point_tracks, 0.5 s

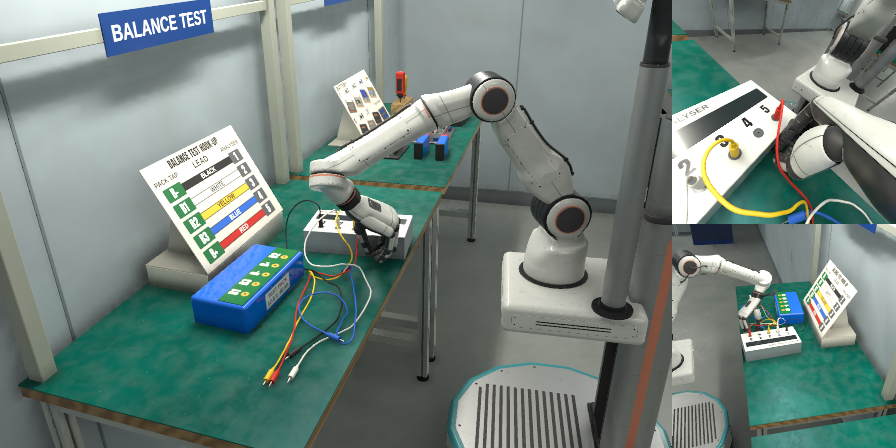R 105 66 1560, -3 76 65, 100 -1 5, 0, tips 22 52 176, 30 75 178, 5 69 178, -18 70 173, -39 72 155. Base. Camera 756, -5 -91 -42
0: (377.0, 213.1, 1.482)
1: (370.1, 247.2, 1.559)
2: (377.4, 247.2, 1.560)
3: (0.022, 0.052, 0.176)
4: (0.030, 0.075, 0.178)
5: (0.005, 0.069, 0.178)
6: (-0.018, 0.070, 0.173)
7: (-0.039, 0.072, 0.155)
base: (0.000, 0.000, 0.000)

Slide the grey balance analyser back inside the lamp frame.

0: (385.9, 205.5, 1.523)
1: (376.8, 239.7, 1.597)
2: (383.8, 239.1, 1.601)
3: (0.024, 0.078, 0.167)
4: (0.028, 0.060, 0.172)
5: (0.006, 0.063, 0.174)
7: (-0.039, 0.073, 0.155)
base: (0.000, 0.001, 0.001)
